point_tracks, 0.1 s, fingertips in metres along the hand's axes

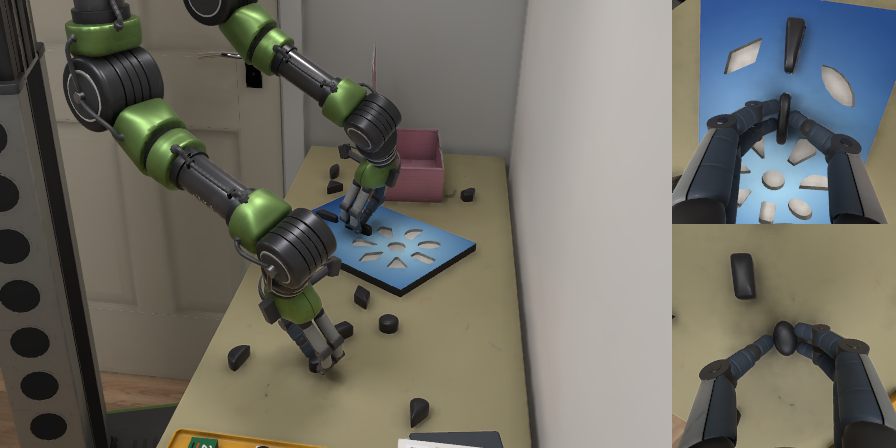R -27 185 1094, 30 78 55, 64 26 -72, 23, tips 0 -20 146, 12 19 147, -12 21 146. L 42 -6 1439, -28 81 52, 62 -26 74, 8, tips 0 13 145, 12 -12 146, -12 -13 146. Base. Camera 1487, 0 -89 -46
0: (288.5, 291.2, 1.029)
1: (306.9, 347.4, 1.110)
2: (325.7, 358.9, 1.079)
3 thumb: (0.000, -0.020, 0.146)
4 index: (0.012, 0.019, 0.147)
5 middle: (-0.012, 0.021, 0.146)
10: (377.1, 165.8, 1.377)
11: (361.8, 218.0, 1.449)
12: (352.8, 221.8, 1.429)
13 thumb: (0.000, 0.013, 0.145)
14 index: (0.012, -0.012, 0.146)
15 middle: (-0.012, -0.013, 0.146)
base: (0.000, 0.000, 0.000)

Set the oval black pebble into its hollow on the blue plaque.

0: (288.5, 292.0, 1.028)
1: (310.3, 350.3, 1.104)
2: (322.1, 357.5, 1.084)
3 thumb: (0.000, -0.014, 0.143)
4 index: (0.012, 0.017, 0.146)
5 middle: (-0.012, 0.017, 0.145)
10: (377.2, 166.2, 1.377)
11: (361.4, 218.5, 1.449)
12: (353.2, 222.0, 1.430)
15 middle: (-0.012, -0.012, 0.146)
